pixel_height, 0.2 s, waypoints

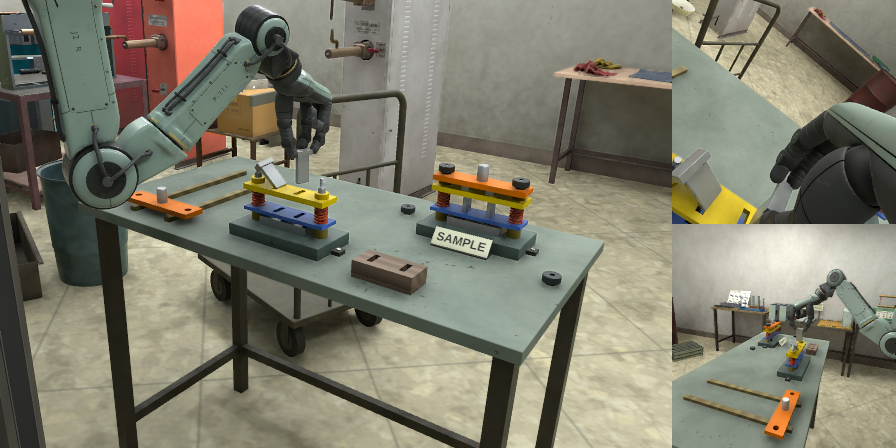R -57 305 1204, 4 100 5, 55 -6 83, 32, tips 20 30 148, 30 78 149, 8 85 150, -14 51 67. Base. Camera 507, 1 36 93, 100 -4 0

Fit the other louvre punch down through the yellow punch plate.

R299149195501500500485t499514497i500499500m500487495r500500500 B500500500
